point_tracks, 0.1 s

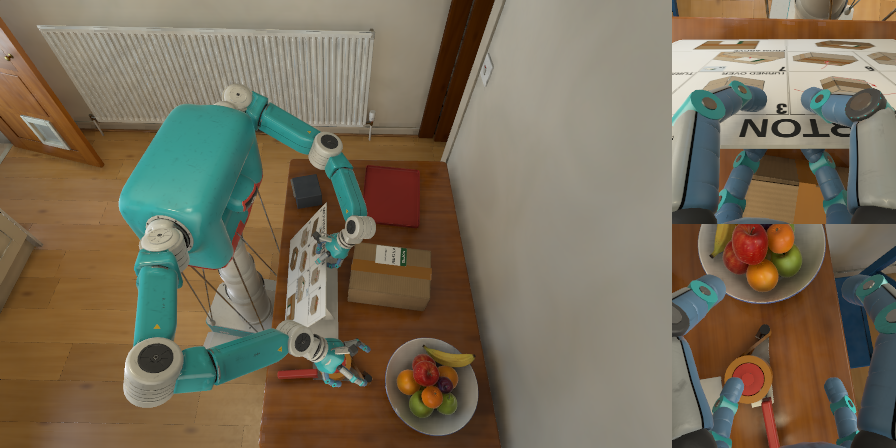R 41 363 997, 63 51 58, -64 77 3, 100, tips 0 -57 123, 57 0 124, 0 57 123, -57 0 123. L -41 112 1290, -53 48 70, -61 -79 8, 36, tips 0 25 123, 25 0 123, 0 -25 123, -25 0 123. Base. Camera 2129, 1 -56 -83
0: (320.1, 350.1, 0.927)
1: (366.0, 347.2, 0.995)
2: (335.9, 382.8, 0.998)
3: (0.000, -0.057, 0.123)
4: (0.057, 0.000, 0.124)
5: (0.000, 0.057, 0.123)
6: (-0.057, 0.000, 0.123)
10: (342.3, 240.7, 1.205)
11: (317.6, 250.0, 1.292)
12: (327.9, 263.6, 1.288)
13: (0.000, 0.025, 0.123)
14: (0.025, 0.000, 0.123)
15: (0.000, -0.025, 0.123)
16: (-0.025, 0.000, 0.123)
base: (0.000, 0.000, 0.000)

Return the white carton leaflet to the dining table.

0: (320.2, 350.1, 0.927)
1: (366.1, 347.2, 0.995)
2: (335.9, 382.9, 0.998)
4: (0.057, 0.000, 0.123)
10: (348.6, 234.3, 1.175)
11: (320.9, 241.6, 1.263)
12: (335.6, 261.1, 1.256)
13: (0.000, 0.037, 0.123)
14: (0.037, 0.000, 0.123)
15: (0.000, -0.037, 0.123)
16: (-0.037, 0.000, 0.123)
